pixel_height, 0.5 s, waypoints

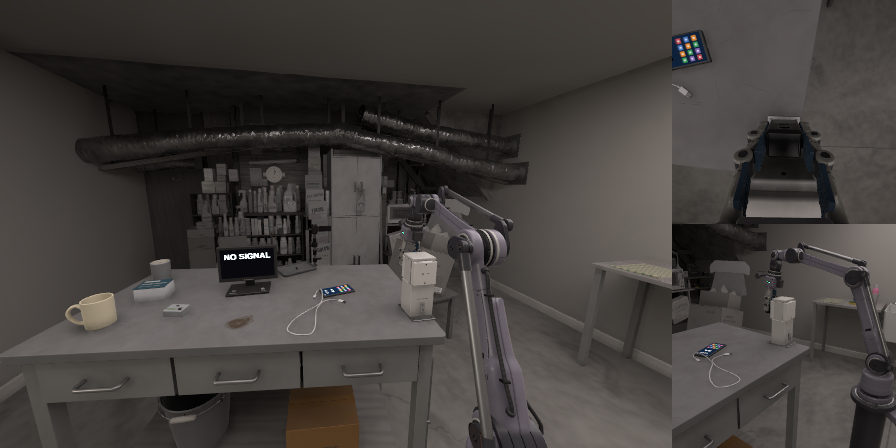R 285 290 845, -3 99 15, 98 0 18, 39. Camera 465, 0 17 99, 100 0 0

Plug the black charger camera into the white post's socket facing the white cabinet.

R408260174500500500490
